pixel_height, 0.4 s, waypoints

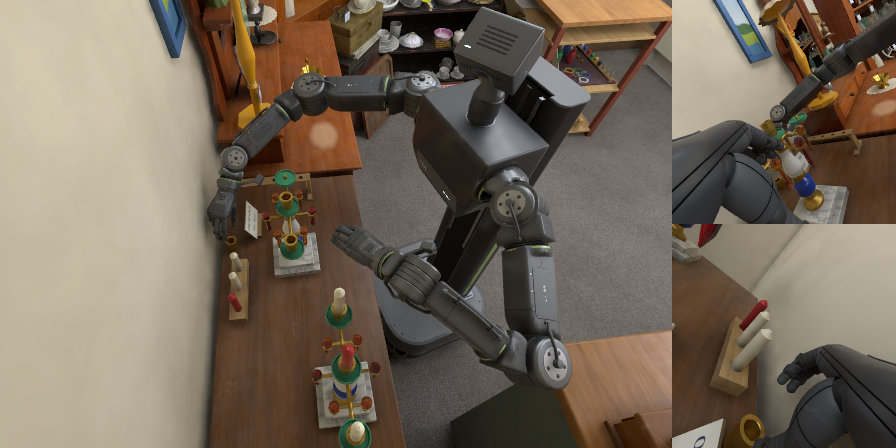R -306 867 596, -7 96 -28, -24 -29 -93, 54, tips 12 6 104, 20 72 105, 5 73 105, -8 34 55, -18 33 50. L 49 698 442, -16 88 46, 72 42 -56, 81, tips 13 10 103, 18 -89 104, 3 -90 105, -11 -90 102, -24 -88 86. Base. Camera 951, 0 81 58, 100 0 0

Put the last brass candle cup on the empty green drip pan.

R228233067504506499501t500500500i500500500m500500500r500500500l500500500 L358243253500500500500 B500500500
